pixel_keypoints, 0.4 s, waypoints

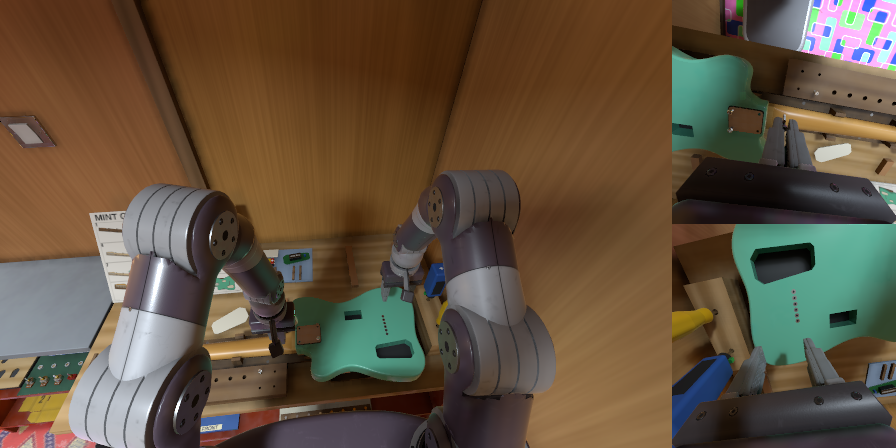R 164 191 786, 0 71 70, -99 7 -7, 54. L -141 279 709, -1 72 69, -100 6 -7, 8. Base. Camera 845, 0 -72 -70

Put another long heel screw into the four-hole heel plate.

R566563501 L455598564456638557464636556 B500500500
